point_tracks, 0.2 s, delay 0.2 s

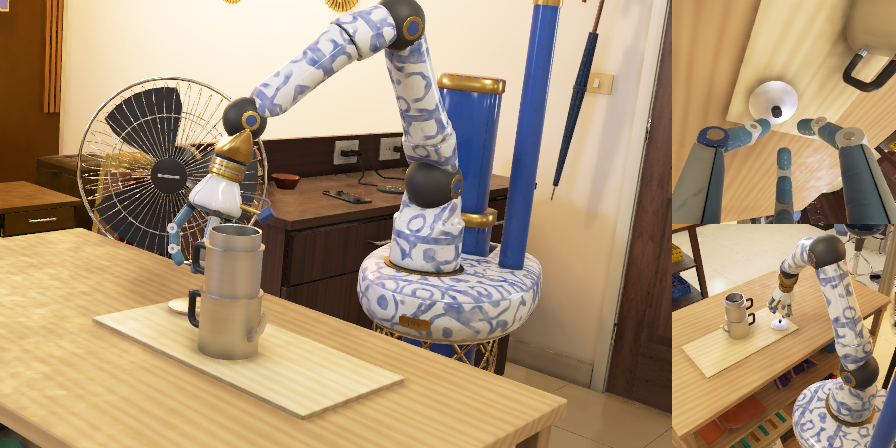R -234 64 1568, -33 94 3, -64 -21 -74, 35, tips 0 -26 146, 22 13 146, -22 13 146. Base. Camera 512, 10 -97 -22
0: (217.7, 193.6, 1.565)
1: (206.1, 264.9, 1.588)
2: (181.1, 259.0, 1.547)
3: (0.000, -0.026, 0.146)
4: (0.022, 0.013, 0.146)
5: (-0.022, 0.013, 0.146)
base: (0.000, 0.000, 0.000)

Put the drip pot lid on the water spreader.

0: (217.8, 198.3, 1.566)
1: (207.0, 269.6, 1.591)
2: (180.2, 263.4, 1.547)
3: (0.000, -0.027, 0.146)
4: (0.024, 0.014, 0.147)
5: (-0.024, 0.014, 0.147)
